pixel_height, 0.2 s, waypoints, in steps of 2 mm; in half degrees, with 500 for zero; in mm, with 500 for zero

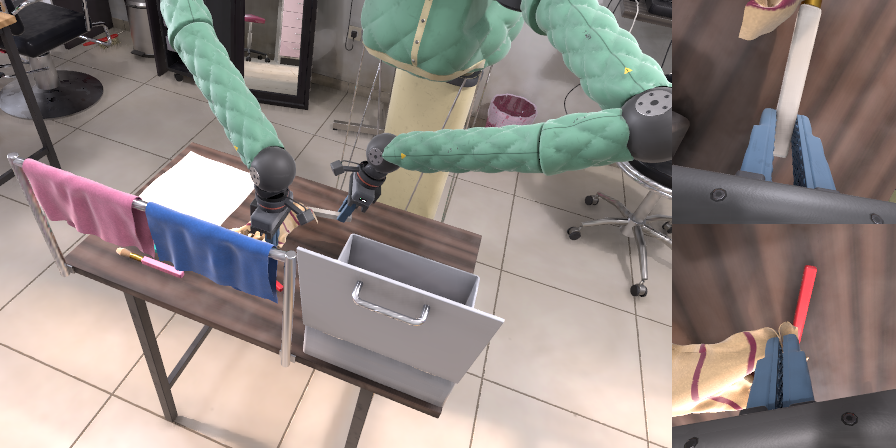R -66 794 749, 0 100 0, -35 0 -94, 2. L 97 815 886, -36 93 2, 8 1 100, 15. Camera 1653, 7 69 72, 100 -10 0

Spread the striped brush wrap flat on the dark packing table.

R277242424500500500501 L344214416500513495493
